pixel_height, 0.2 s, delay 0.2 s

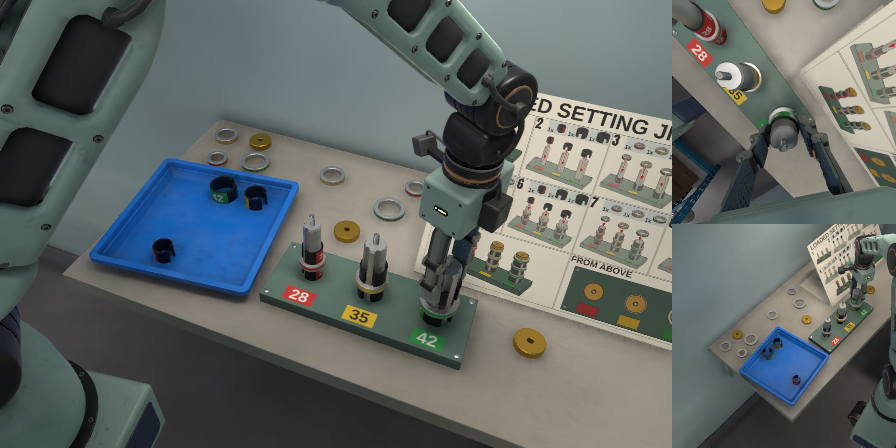R 160 553 470, 1 100 0, 70 0 72, 47. Base. Camera 653, 2 70 72, 100 -2 0

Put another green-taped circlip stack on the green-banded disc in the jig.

R443283088500500500515
